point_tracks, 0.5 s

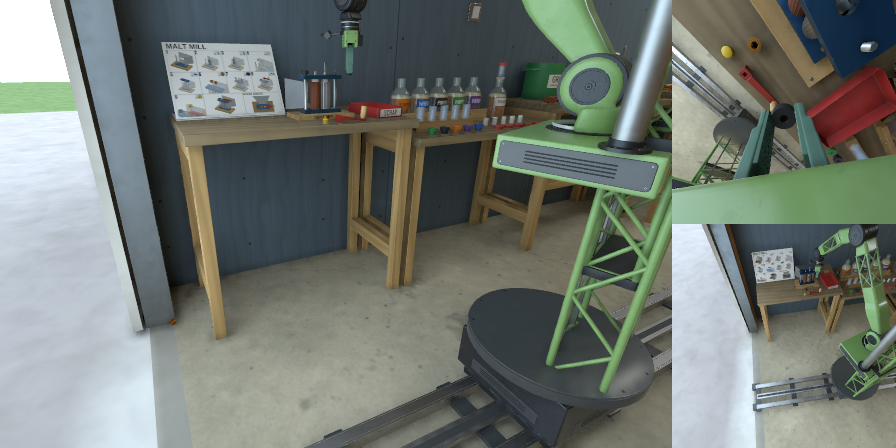R 49 -553 1403, -1 92 40, -6 -40 91, 27. Base. Camera 1018, 1 -92 -40
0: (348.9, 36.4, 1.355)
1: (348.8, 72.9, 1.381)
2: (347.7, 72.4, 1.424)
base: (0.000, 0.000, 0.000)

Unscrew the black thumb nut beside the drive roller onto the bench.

0: (348.9, 48.7, 1.369)
1: (347.4, 84.3, 1.408)
2: (348.9, 84.0, 1.426)
